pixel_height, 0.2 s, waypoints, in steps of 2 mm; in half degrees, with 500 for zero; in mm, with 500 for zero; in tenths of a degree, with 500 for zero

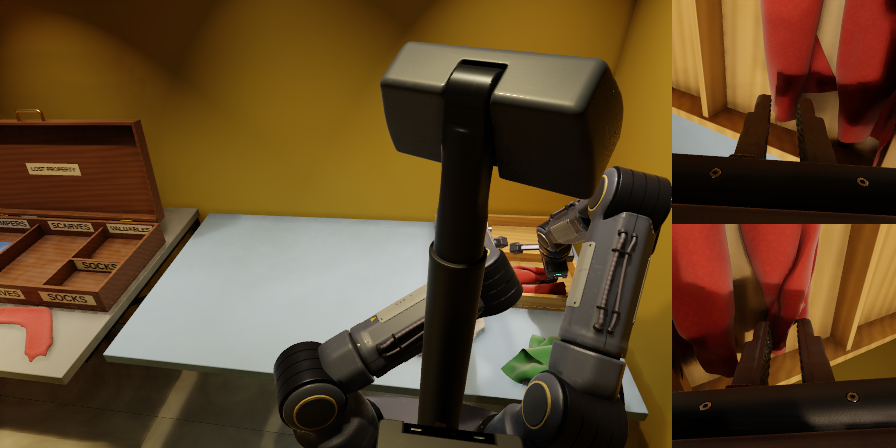R 520 787 889, 26 87 42, 6 -45 89, 20. L 288 789 926, 8 89 45, -16 46 -88, 20. Base. Camera 1634, -4 56 83, 100 7 0

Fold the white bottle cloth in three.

R548263434486503507513 L457260434484500502512 B500500500
